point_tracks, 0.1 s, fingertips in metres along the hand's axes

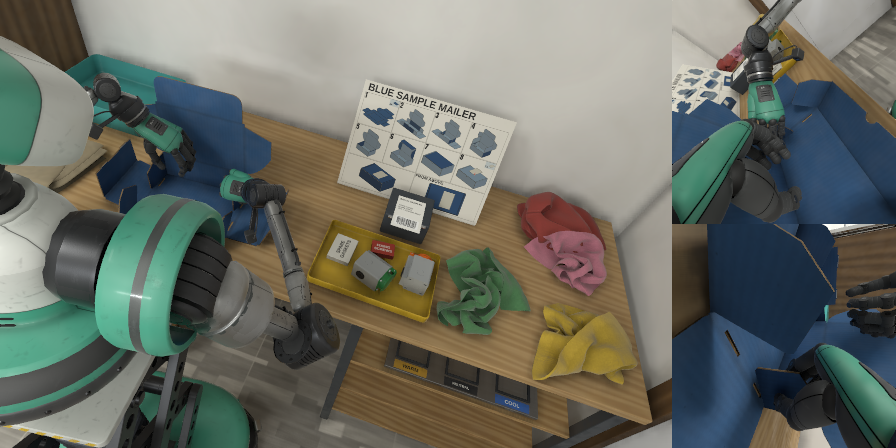R -250 -79 1119, 3 -2 100, -97 -26 2, 0, tips 16 44 122, 22 57 125, 4 56 124, -12 55 121, -28 55 109. L -399 -137 1017, -11 56 82, -97 -25 4, 37, tips 15 -22 124, 21 -74 125, 4 -76 125, -13 -74 122, -28 -76 109. Base. Camera 854, 14 -65 -75
0: (228.9, 190.8, 0.999)
1: (245.1, 194.4, 1.118)
2: (237.9, 192.5, 1.119)
3 thumb: (0.016, 0.044, 0.122)
4 index: (0.022, 0.057, 0.125)
5 middle: (0.004, 0.056, 0.124)
6 ring: (-0.012, 0.055, 0.121)
7 little: (-0.028, 0.055, 0.109)
10: (159.0, 130.0, 0.919)
11: (159.2, 163.8, 1.018)
12: (181.7, 169.6, 1.016)
13 thumb: (0.015, -0.022, 0.124)
14 index: (0.021, -0.074, 0.125)
15 middle: (0.004, -0.076, 0.125)
16 ring: (-0.013, -0.074, 0.122)
17 little: (-0.028, -0.076, 0.109)
base: (0.000, 0.000, 0.000)

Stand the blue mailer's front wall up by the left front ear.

0: (230.3, 187.2, 1.007)
1: (245.8, 196.1, 1.126)
2: (238.7, 194.1, 1.126)
3 thumb: (0.020, 0.058, 0.116)
4 index: (0.020, 0.045, 0.120)
5 middle: (0.005, 0.052, 0.122)
6 ring: (-0.012, 0.054, 0.120)
10: (128.7, 140.3, 0.898)
11: (136.5, 169.0, 1.006)
12: (158.1, 174.6, 1.003)
14 index: (0.021, -0.072, 0.125)
15 middle: (0.004, -0.074, 0.125)
16 ring: (-0.013, -0.073, 0.122)
17 little: (-0.027, -0.075, 0.109)
